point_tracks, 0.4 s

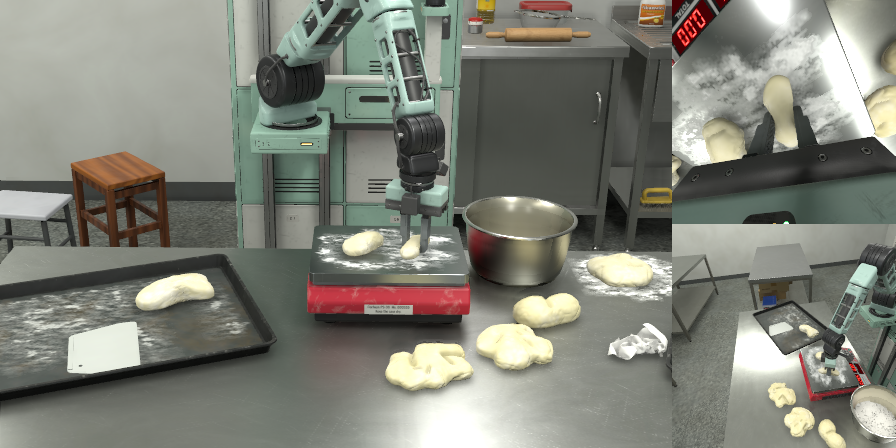R 154 39 1812, -1 92 38, 92 16 -36, 26. Camera 1661, 0 -92 -38
0: (416.2, 185.1, 1.766)
1: (402.6, 241.0, 1.820)
2: (425.1, 244.8, 1.804)

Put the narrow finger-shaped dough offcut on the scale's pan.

0: (416.1, 185.4, 1.766)
1: (396.8, 240.2, 1.825)
2: (430.9, 246.1, 1.799)
